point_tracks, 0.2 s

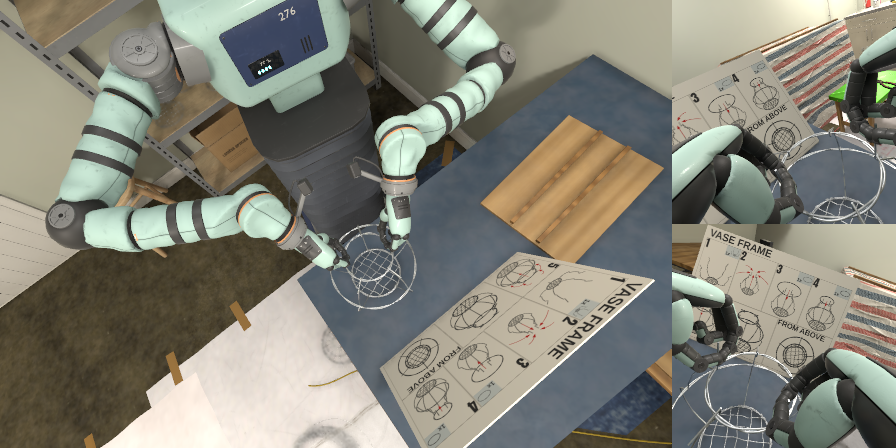R 16 55 676, 53 5 85, 49 80 -35, 0, tips 15 36 90, 16 43 91, 6 36 55. L 97 36 677, -20 54 82, -35 -82 45, 0, tips 16 -34 91, 16 -41 91, 6 -37 54. Base. Camera 1652, -20 -35 -92
0: (307.1, 252.0, 0.574)
1: (340.4, 246.3, 0.679)
2: (345.3, 254.5, 0.672)
3: (0.015, 0.036, 0.090)
4: (0.016, 0.043, 0.091)
5: (0.006, 0.036, 0.055)
10: (405.3, 206.6, 0.578)
11: (381.0, 236.5, 0.681)
12: (385.1, 244.9, 0.672)
13: (0.016, -0.034, 0.091)
14: (0.016, -0.041, 0.091)
15: (0.006, -0.037, 0.054)
base: (0.000, 0.000, 0.000)

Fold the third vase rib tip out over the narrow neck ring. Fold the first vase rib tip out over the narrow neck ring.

0: (306.5, 259.9, 0.568)
1: (338.5, 251.7, 0.674)
2: (344.2, 259.5, 0.667)
3: (0.018, 0.054, 0.076)
4: (0.020, 0.024, 0.075)
5: (0.006, 0.037, 0.053)
10: (403.0, 202.1, 0.582)
11: (380.2, 234.8, 0.683)
12: (385.1, 242.7, 0.673)
13: (0.019, -0.054, 0.075)
14: (0.021, -0.023, 0.075)
15: (0.006, -0.037, 0.053)
